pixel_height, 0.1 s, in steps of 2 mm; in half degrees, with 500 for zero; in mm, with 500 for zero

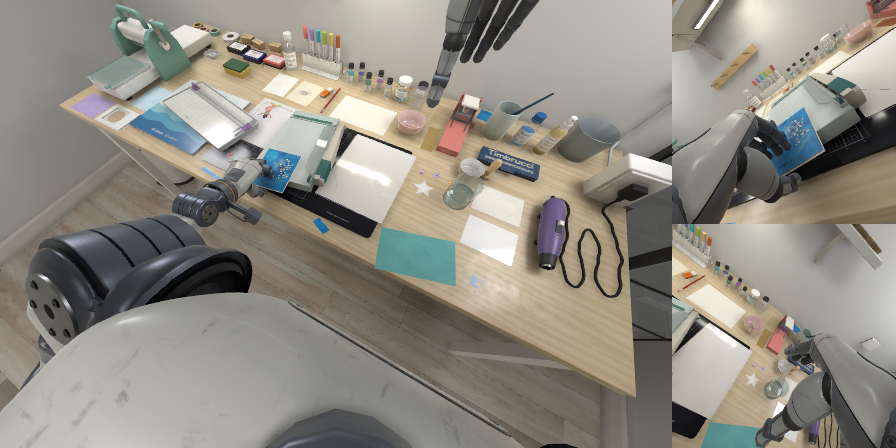R 147 170 312, 0 100 0, 48 0 88, 96, tips 15 -12 123, 21 106 124, 4 106 125, -13 107 122, -28 104 102. L -195 503 384, 14 91 40, -29 42 -86, 32, tips 15 -23 125, 21 -70 125, 4 -70 126, -12 -70 122, -27 -73 109. Camera 1318, 0 89 46, 100 0 0

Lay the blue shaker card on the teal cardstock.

R447071574 L265183405518500494499t500500500r500500500l500500500
